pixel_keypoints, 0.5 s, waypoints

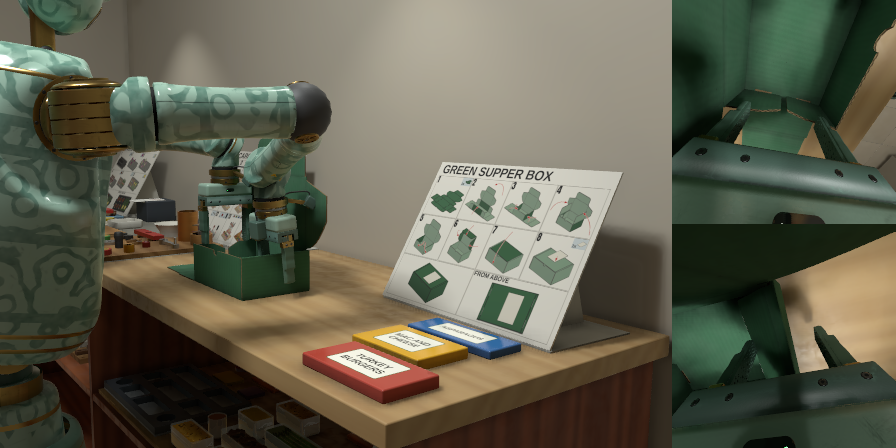R -118 99 1395, 8 98 19, 58 11 -81, 81. L -246 29 1556, 0 99 13, -81 7 -58, 89. Base. Camera 327, 0 -99 -13

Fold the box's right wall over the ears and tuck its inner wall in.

R432498498434575504458588508 L390445502366527501412522503 B500500500
